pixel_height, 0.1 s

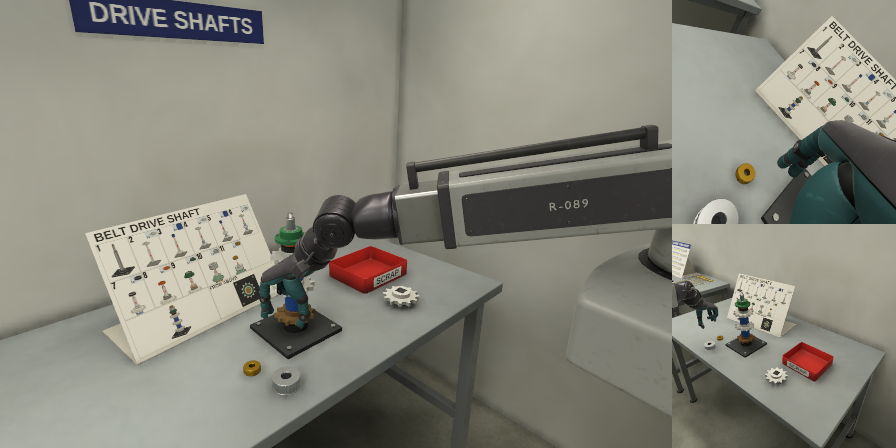R -104 410 658, 0 100 0, -87 0 50, 62, tips 15 9 122, 23 87 123, 7 86 123, -9 31 79, -18 32 70. Base. Camera 560, 0 33 94, 100 1 0

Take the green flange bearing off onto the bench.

R283281207500500500502t500499500i500501500m500501500r500499499l500500500 B500500500
